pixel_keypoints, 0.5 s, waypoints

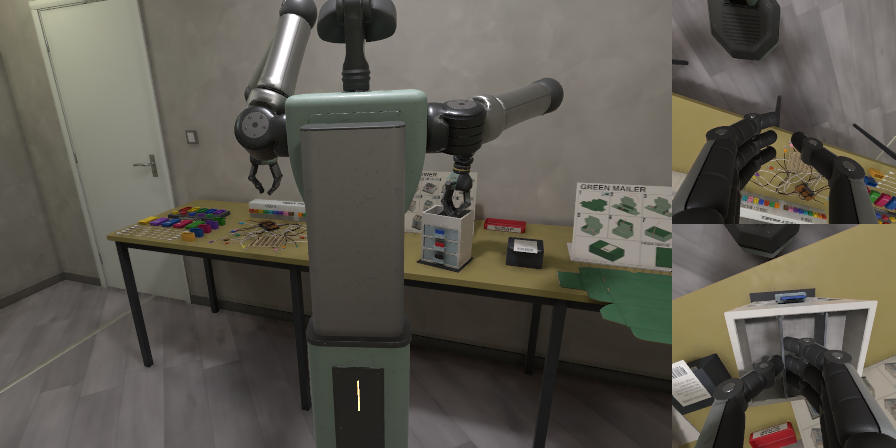R 435 -47 1493, -4 92 39, -79 -26 55, 0, tips 0 -8 144, 23 7 146, 0 6 146, -23 6 146. L -236 -120 1386, 4 94 33, -100 0 10, 15, tips 0 17 144, 23 -15 146, 0 -16 146, -23 -15 146. Base. Camera 659, -4 -95 -32

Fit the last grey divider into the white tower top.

R622436502619484502614482502t500506497i500496498m500496498r500496498 L427393500424446500436446500t500500500i500500500m500500500r500499500 B500500500
